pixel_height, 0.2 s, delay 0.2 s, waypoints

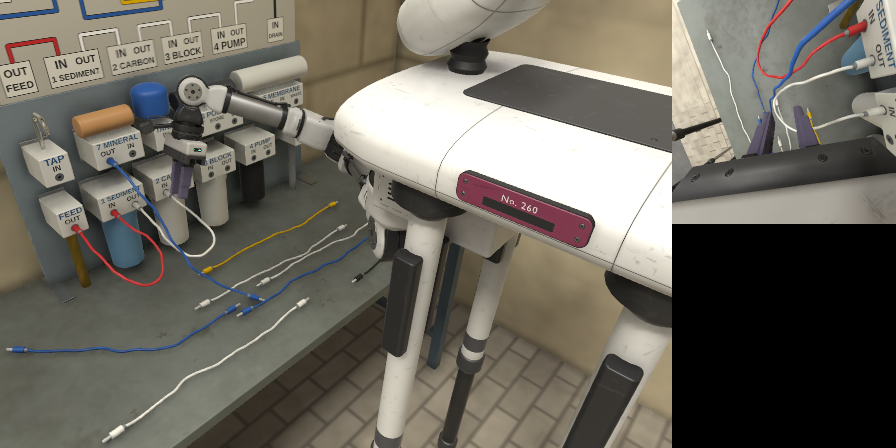R -336 572 986, -18 93 -31, -66 12 74, 28. Base. Camera 855, 2 55 83, 100 -3 0

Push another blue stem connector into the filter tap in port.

R200212237503424493500 B500500500
